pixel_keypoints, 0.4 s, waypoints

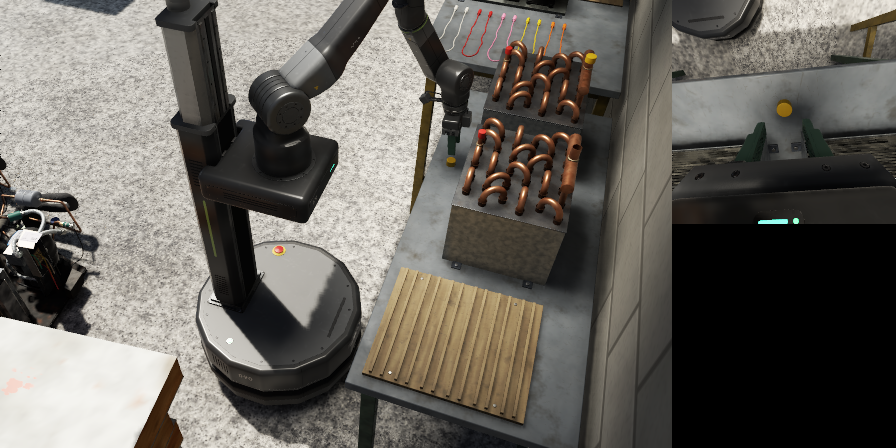R 341 -229 1835, 11 71 70, 34 -69 64, 49. Base. Camera 1254, 0 -68 -73

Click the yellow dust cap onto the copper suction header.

R614354525 B500500500
